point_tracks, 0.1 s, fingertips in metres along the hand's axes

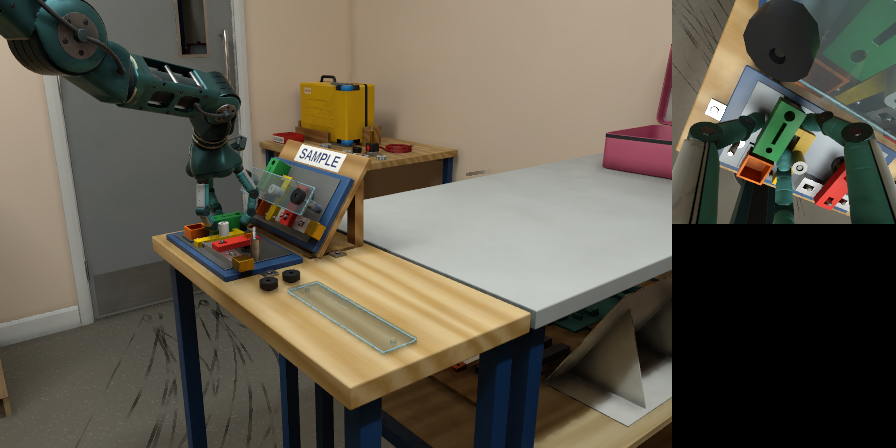R -199 -7 1070, 15 91 39, 58 24 -78, 47, tips 0 -33 153, 27 15 152, -27 15 152. Base. Camera 1192, -1 -96 -29
0: (211.5, 157.1, 1.023)
1: (218.7, 215.3, 1.096)
2: (234.4, 223.8, 1.044)
3 thumb: (0.000, -0.033, 0.153)
4 index: (0.027, 0.015, 0.152)
5 middle: (-0.027, 0.015, 0.152)
base: (0.000, 0.000, 0.000)

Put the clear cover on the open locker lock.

0: (211.5, 157.2, 1.023)
1: (218.0, 215.0, 1.098)
2: (235.1, 224.3, 1.041)
3 thumb: (0.000, -0.034, 0.152)
4 index: (0.030, 0.017, 0.152)
5 middle: (-0.029, 0.017, 0.152)
